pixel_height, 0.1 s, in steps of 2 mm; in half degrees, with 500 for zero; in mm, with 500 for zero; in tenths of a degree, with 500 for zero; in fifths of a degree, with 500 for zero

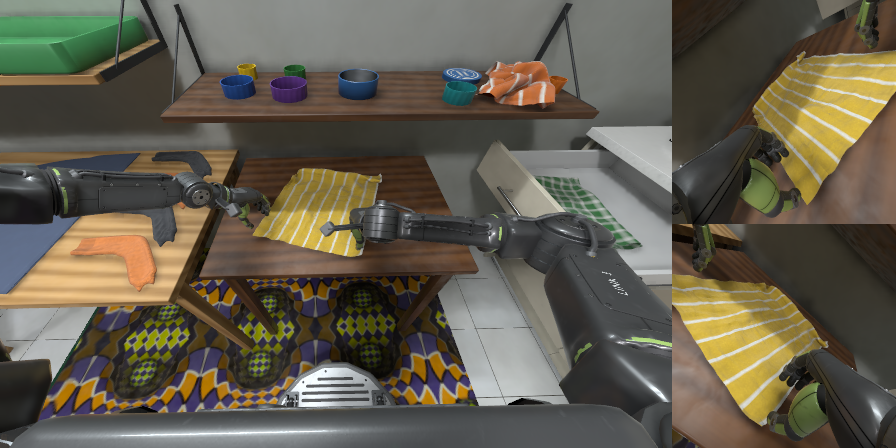R 60 519 384, 0 100 4, -11 -4 99, 45, tips 15 17 124, 21 77 125, 4 77 125, -12 78 122, -28 80 109. L -240 520 458, 3 100 3, -54 4 -84, 46, tips 15 -16 124, 21 -77 125, 4 -77 125, -13 -78 121, -28 -80 109. Base. Head -1 50. Camera 1328, 0 77 64, 100 0 0

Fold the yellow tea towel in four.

R355239393497501500501t500500500i500500500r500500500l500500500 L261220393497501502500t500500500i500500500m500500500r500500500l500500500 B500500500
